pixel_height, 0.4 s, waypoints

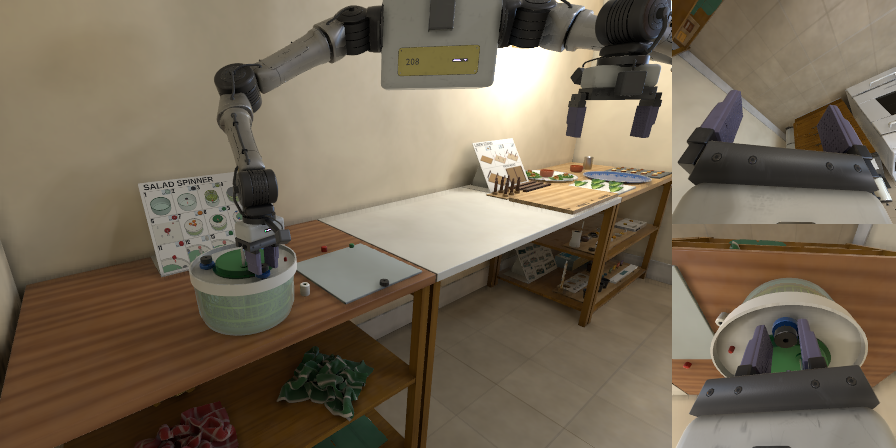R -166 338 725, -1 100 0, -67 0 -74, 34. L 476 53 652, 0 100 0, 98 0 -18, 94. Base. Camera 498, 0 32 95, 100 1 0

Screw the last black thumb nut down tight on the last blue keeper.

R261249194500500500500 L606129445 B500500500
